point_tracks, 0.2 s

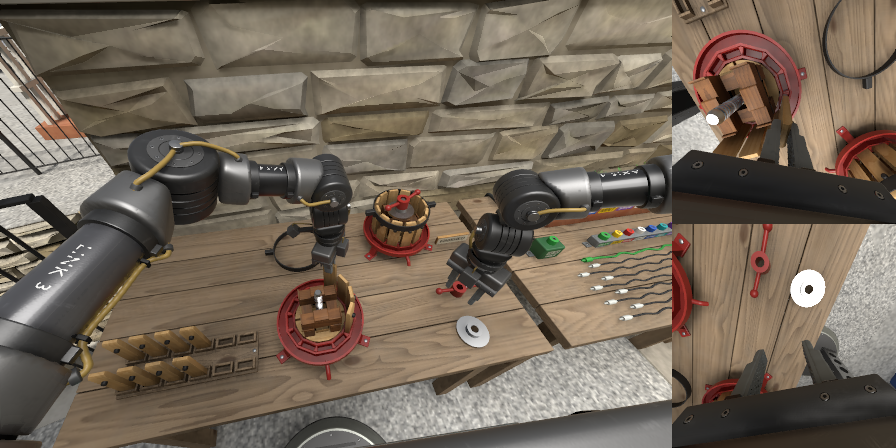R 306 163 622, -1 69 72, 65 55 -52, 50. L -16 112 683, 0 69 73, 34 -69 64, 11. Base. Camera 775, 0 -69 -73
0: (481.0, 261.1, 0.535)
1: (447.8, 280.2, 0.640)
2: (473.7, 299.9, 0.603)
10: (328.0, 235.9, 0.595)
11: (331.0, 260.4, 0.693)
12: (326.9, 269.5, 0.673)
base: (0.000, 0.000, 0.000)

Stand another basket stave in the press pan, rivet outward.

0: (481.3, 261.1, 0.536)
1: (448.1, 280.2, 0.640)
2: (473.9, 299.8, 0.604)
10: (328.4, 239.8, 0.605)
11: (330.5, 265.0, 0.699)
12: (327.9, 270.9, 0.686)
